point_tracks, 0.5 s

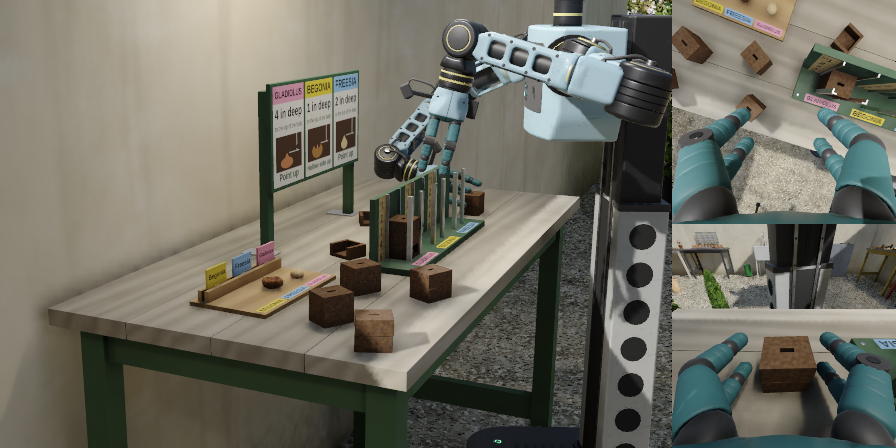R 322 -75 2218, 88 37 -30, -40 22 -89, 74, tips 19 -45 131, 19 45 131, -19 45 131, -19 -45 131. L 175 -109 1630, -23 95 24, 13 -21 97, 69, tips 19 43 132, 19 -43 131, -19 -43 131, -19 43 131. Base. Camera 498, 0 -97 -24
0: (422.8, 174.8, 2.254)
1: (472.9, 188.7, 2.260)
2: (462.6, 195.9, 2.176)
3: (0.019, -0.045, 0.131)
4: (0.019, 0.045, 0.131)
5: (-0.019, 0.045, 0.131)
6: (-0.019, -0.045, 0.131)
10: (450.4, 95.8, 1.602)
11: (433.8, 158.2, 1.673)
12: (432.6, 165.5, 1.587)
13: (0.019, 0.043, 0.132)
14: (0.019, -0.043, 0.131)
15: (-0.019, -0.043, 0.131)
16: (-0.019, 0.043, 0.131)
base: (0.000, 0.000, 0.000)

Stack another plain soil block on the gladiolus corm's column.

0: (416.0, 142.2, 2.257)
1: (460.1, 168.8, 2.271)
2: (455.8, 162.5, 2.180)
3: (0.019, -0.046, 0.131)
5: (-0.019, 0.046, 0.131)
10: (443.0, 159.1, 1.546)
11: (452.1, 224.1, 1.608)
12: (421.8, 231.9, 1.542)
